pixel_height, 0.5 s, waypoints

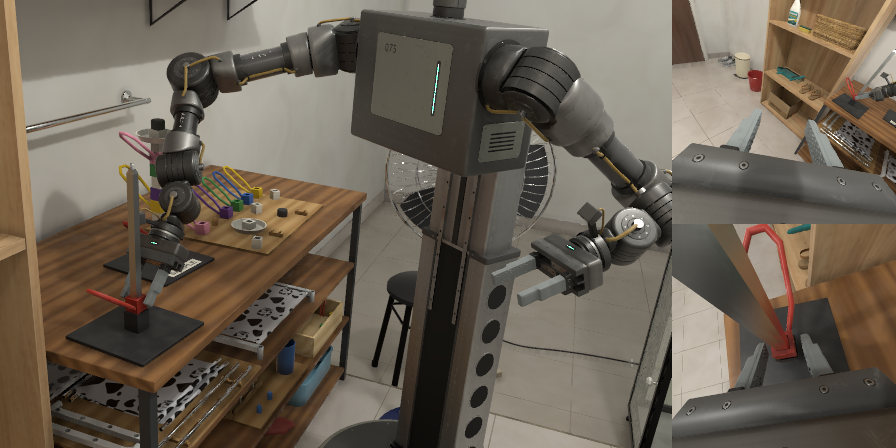R -345 624 1184, -27 75 -61, -91 0 41, 46. L 299 419 906, -89 33 -32, -33 0 94, 60. Base. Camera 703, 3 35 94, 100 -8 0

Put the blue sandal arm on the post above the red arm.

R189240158519524489518 L511286284 B500500500
